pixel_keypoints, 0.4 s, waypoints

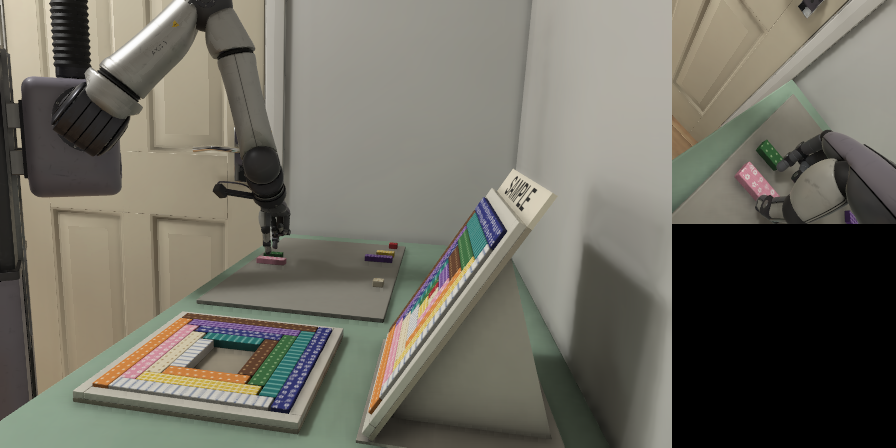R -133 46 1091, -3 98 19, 21 -18 96, 19, tips 12 17 105, 13 61 105, 5 36 63, -8 34 55. Base. Camera 302, 3 -98 -19

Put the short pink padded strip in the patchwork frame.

R436458502432546504437540499t500500500i500500500m500500499r500500500 B500500500
